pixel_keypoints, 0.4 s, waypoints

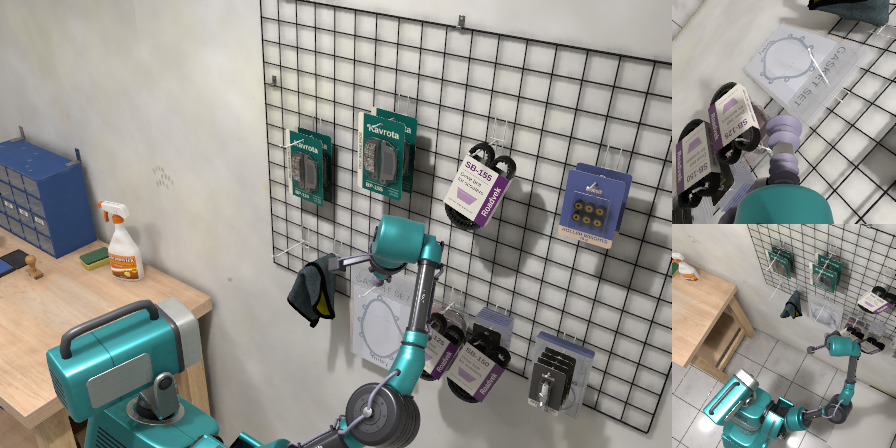R 79 108 1189, -10 46 88, -42 -82 38, 40. Camera 2042, 0 -87 -49

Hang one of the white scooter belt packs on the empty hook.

R567531466563574482555529475
